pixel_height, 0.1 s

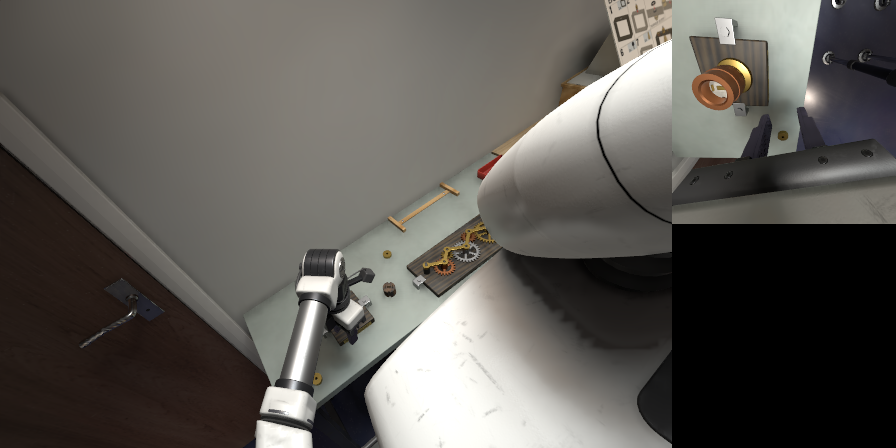R -150 647 321, -7 100 -7, 74 0 -68, 37. Base. Camera 746, -18 68 71, 97 26 0

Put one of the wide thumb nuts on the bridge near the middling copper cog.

R325349089504490497500
